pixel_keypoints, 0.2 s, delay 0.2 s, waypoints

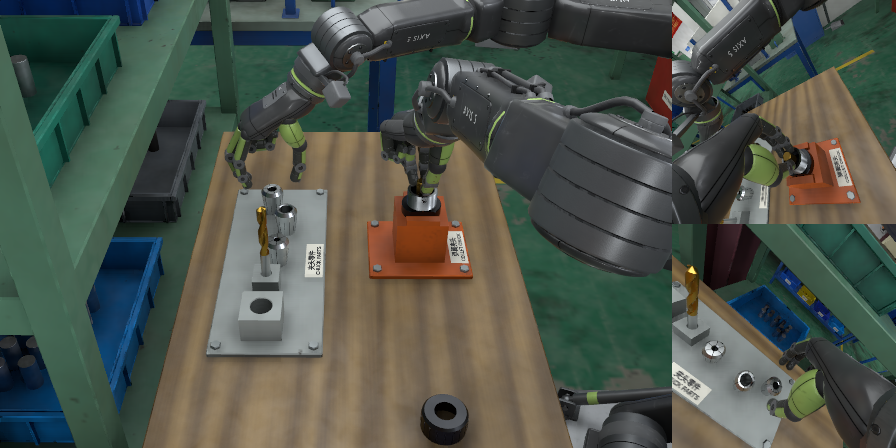R -94 -70 1029, 0 79 61, -99 7 -9, 54, tips 15 12 124, 24 81 125, 6 81 125, -10 40 66, -21 39 59. L 114 -58 936, 0 75 67, 29 64 -71, 9, tips 15 -34 124, 24 -58 126, 7 -58 125, -9 -41 61, -21 -40 56. Base. Camera 655, 0 -79 -62

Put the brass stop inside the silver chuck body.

R429315500460424500409429500t500500500i500499500m500500500r499500500l500500500 L593315500590446496579419504t500506500i500494500m500494500r500500500l500500501 B500500500
